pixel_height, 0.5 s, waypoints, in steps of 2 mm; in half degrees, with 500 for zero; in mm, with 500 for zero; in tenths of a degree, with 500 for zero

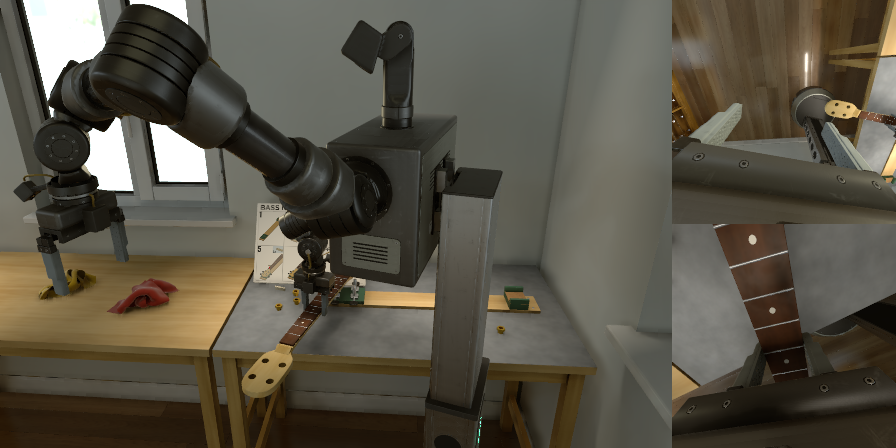R -78 776 1236, 0 100 -1, 93 0 -37, 48. L -403 360 706, 0 100 0, 39 0 92, 110. Base. Camera 1692, -1 38 93, 100 2 0

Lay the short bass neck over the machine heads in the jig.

R356287458501569499490 L092269666 B500500500
